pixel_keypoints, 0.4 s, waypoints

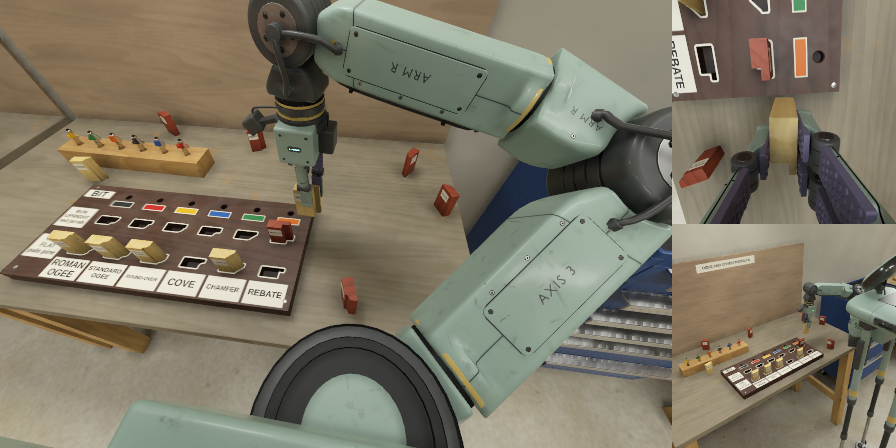R -49 -57 449, -2 62 79, 19 -77 61, 18. Base. Head 9 52. Camera 470, 0 -62 -78

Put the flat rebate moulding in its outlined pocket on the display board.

R412439399428527428431513408 B500500500
